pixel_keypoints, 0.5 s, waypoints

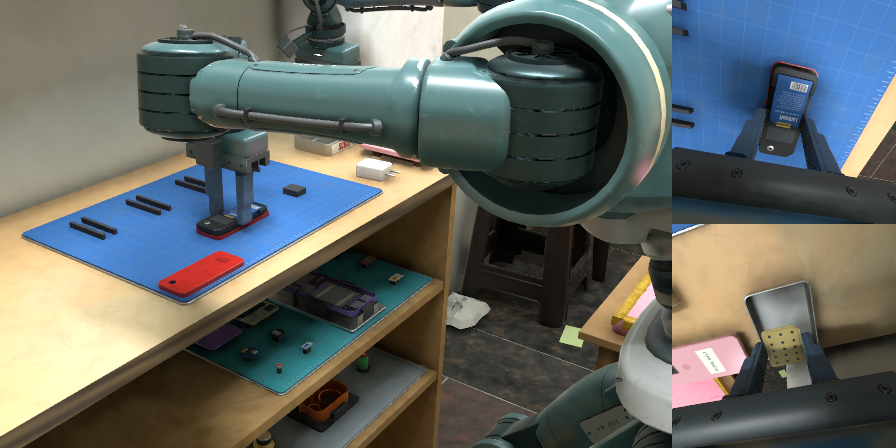R -10 -205 1386, 5 87 48, -79 -26 55, 40. L -147 -19 1076, -1 91 42, 81 25 -53, 42. Base. Camera 458, 1 -91 -41

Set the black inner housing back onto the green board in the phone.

R490230500506333501481324499 L392359502414492499376472504 B500500500
